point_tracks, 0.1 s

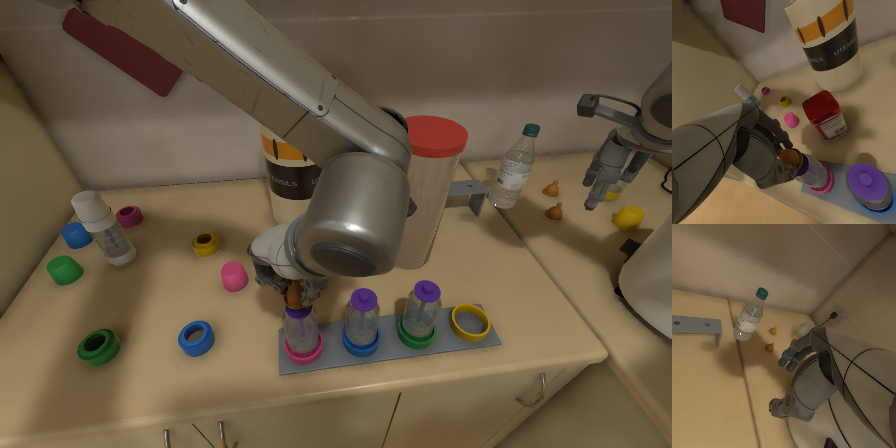R 428 -56 542, 0 74 68, 60 -54 59, 51, tips 13 17 134, 26 84 135, 7 84 135, -10 44 71. L -55 91 456, 0 74 67, 74 45 -49, 23, tips 15 -30 135, 26 -70 136, 6 -69 136, -11 -44 68. Base. Head -8 42. Camera 546, 0 -74 -67
0: (637.7, 121.2, 0.461)
1: (589.2, 200.1, 0.521)
2: (595.1, 179.7, 0.563)
3: (0.013, 0.017, 0.134)
4: (0.026, 0.084, 0.135)
5: (0.007, 0.084, 0.135)
6: (-0.010, 0.044, 0.071)
10: (287.3, 225.3, 0.375)
11: (306.6, 297.0, 0.445)
12: (285.5, 280.0, 0.466)
13: (0.015, -0.030, 0.135)
14: (0.026, -0.070, 0.136)
15: (0.006, -0.069, 0.136)
16: (-0.011, -0.044, 0.068)
base: (0.000, 0.000, 0.000)
head: (-0.137, 0.734)

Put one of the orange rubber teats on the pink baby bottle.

0: (637.5, 121.2, 0.461)
1: (589.1, 200.1, 0.521)
2: (595.0, 179.8, 0.563)
10: (287.0, 226.8, 0.377)
11: (305.4, 297.1, 0.448)
12: (286.2, 281.7, 0.467)
13: (0.015, -0.033, 0.134)
14: (0.025, -0.068, 0.135)
15: (0.006, -0.068, 0.136)
16: (-0.011, -0.044, 0.069)
head: (-0.135, 0.731)
